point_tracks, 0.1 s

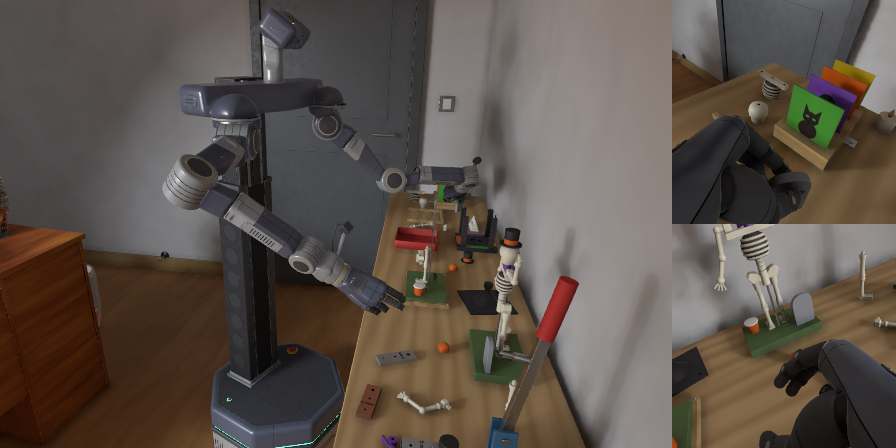R 133 180 1118, 58 44 68, 64 27 -72, 43, tips 15 18 124, 24 76 125, 6 76 125, -10 41 66, -22 39 59. L 518 -108 1916, 48 51 71, 71 25 -66, 0, tips 15 -36 124, 16 -56 125, 7 -44 67, -10 -40 59, -21 -40 53. Base. Camera 648, 1 -94 -35
0: (363.2, 279.3, 1.036)
1: (380.6, 291.9, 1.140)
2: (399.4, 302.0, 1.095)
3: (0.015, 0.018, 0.124)
4: (0.024, 0.076, 0.125)
5: (0.006, 0.076, 0.125)
6: (-0.010, 0.041, 0.066)
7: (-0.022, 0.039, 0.059)
10: (450.4, 180.5, 1.830)
11: (461.2, 197.6, 1.909)
12: (456.9, 196.6, 1.923)
13: (0.015, -0.036, 0.124)
14: (0.016, -0.056, 0.125)
15: (0.007, -0.044, 0.067)
16: (-0.010, -0.040, 0.059)
17: (-0.021, -0.040, 0.053)
base: (0.000, 0.000, 0.000)

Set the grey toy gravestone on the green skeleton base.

0: (363.2, 279.3, 1.036)
1: (380.6, 291.9, 1.141)
2: (399.4, 301.9, 1.095)
3: (0.015, 0.017, 0.124)
4: (0.024, 0.075, 0.125)
5: (0.006, 0.075, 0.125)
6: (-0.010, 0.041, 0.065)
7: (-0.021, 0.039, 0.060)
10: (447.5, 180.4, 1.820)
11: (459.9, 198.4, 1.892)
12: (455.8, 197.4, 1.907)
13: (0.016, -0.047, 0.121)
14: (0.018, -0.046, 0.122)
15: (0.007, -0.044, 0.064)
16: (-0.010, -0.040, 0.058)
17: (-0.021, -0.041, 0.052)
